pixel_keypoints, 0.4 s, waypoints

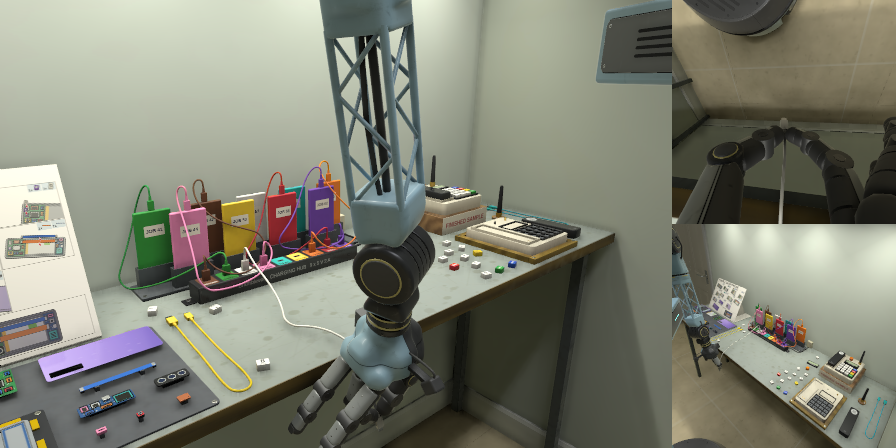R 66 282 753, -3 85 53, -83 27 -48, 0, tips 0 -12 175, 30 124 157, 0 12 178, -30 126 155. Base. Camera 1231, 0 -96 -29

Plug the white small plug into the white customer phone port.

R562606433559697438550704440t500506498i500500500m500490496r500500500 B500500500
